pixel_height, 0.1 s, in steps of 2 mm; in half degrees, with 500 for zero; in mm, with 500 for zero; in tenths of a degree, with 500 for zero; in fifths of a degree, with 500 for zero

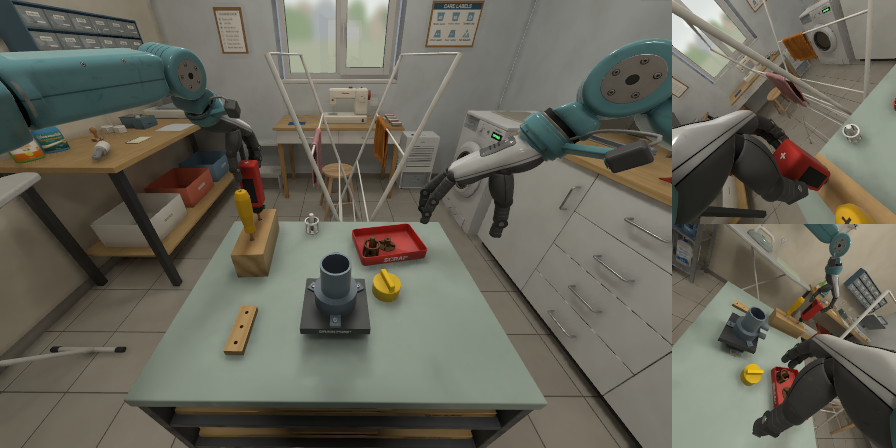R 200 220 319, 0 100 0, -91 0 43, 89, tips 15 -5 124, 23 99 126, 7 99 125. L -206 214 527, 3 100 0, -18 0 -98, 60, tips 15 -9 124, 24 -85 125, 6 -84 125. Base. Head 0 35. Camera 1285, 0 57 82, 100 0 0

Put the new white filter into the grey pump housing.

R459221533500500500499t500501500i500499500m500500500 L244154552500500500492t500492500i500506500m500507500 B500500500
